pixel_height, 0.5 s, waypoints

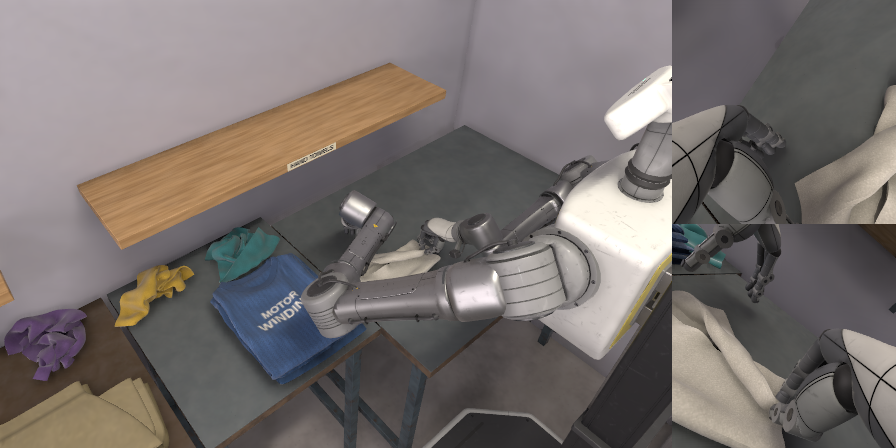R 268 1098 1093, -16 97 17, -65 -24 72, 0, tips 18 44 133, 18 59 134, 7 48 68, -11 47 60. L 64 1068 1088, 1 100 -8, 6 -8 -99, 101, tips 9 8 134, 25 -109 136, 6 -110 135, -11 -111 132. Base. Camera 1139, 0 67 74, 100 0 0

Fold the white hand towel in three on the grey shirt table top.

Rt502519492i504481491m500500500r500500500 L359246048501503500473t503484500i501509500m500517500r500516500
